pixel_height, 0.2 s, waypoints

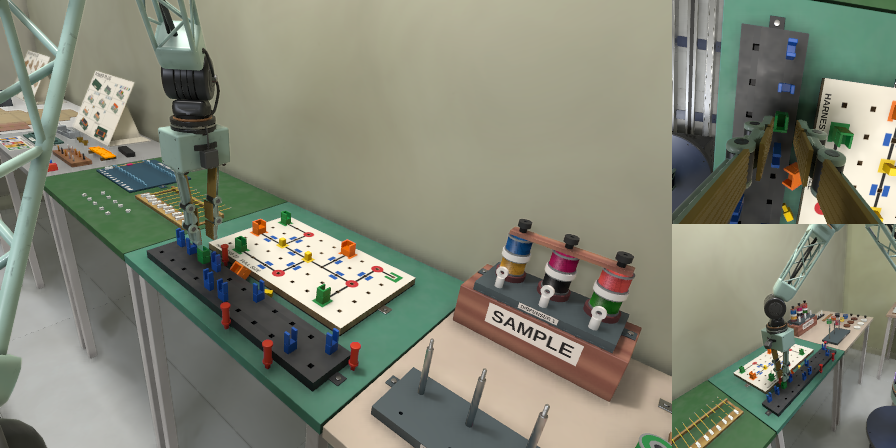R -276 450 863, 1 100 1, 67 -2 74, 28. Base. Camera 530, 3 43 90, 100 -7 0

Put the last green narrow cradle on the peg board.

R201230080499500501500 B500500500
